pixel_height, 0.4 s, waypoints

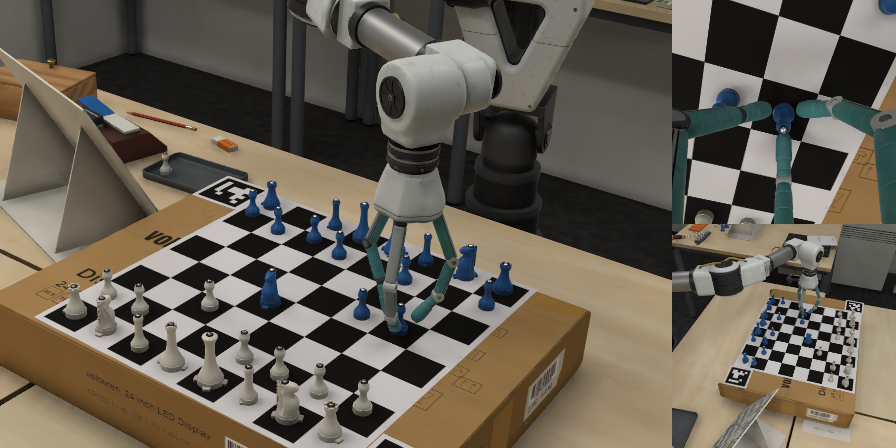R 108 687 1084, 0 100 0, 65 0 -76, 27, tips 0 -20 199, 17 10 200, -17 10 199. Base. Camera 815, 2 46 89, 100 -4 0

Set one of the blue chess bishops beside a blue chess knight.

R401298149500505500501t500500500i500500500m500500500 B500500500
